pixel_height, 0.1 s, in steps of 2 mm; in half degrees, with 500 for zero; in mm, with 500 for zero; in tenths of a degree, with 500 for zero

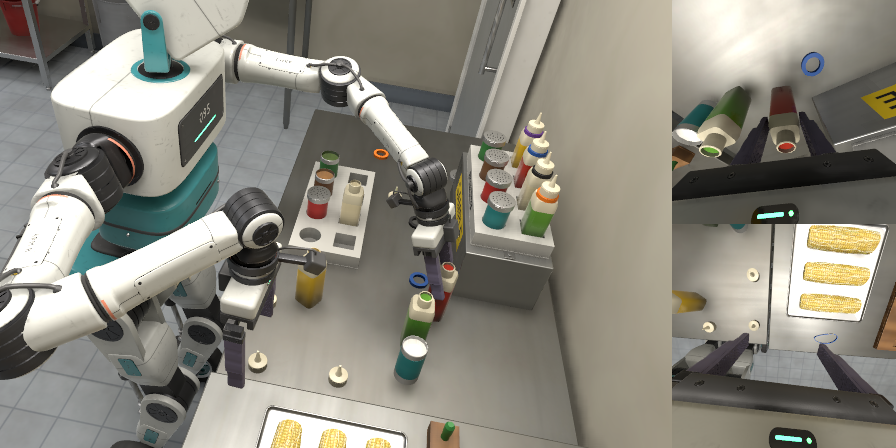R -53 723 528, 0 100 0, -22 0 -98, 128. L 321 845 799, 32 93 -17, 46 0 89, 56. Base. Camera 1780, 7 66 75, 99 -11 0

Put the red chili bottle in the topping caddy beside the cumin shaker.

R251341529 L442283467500500500460
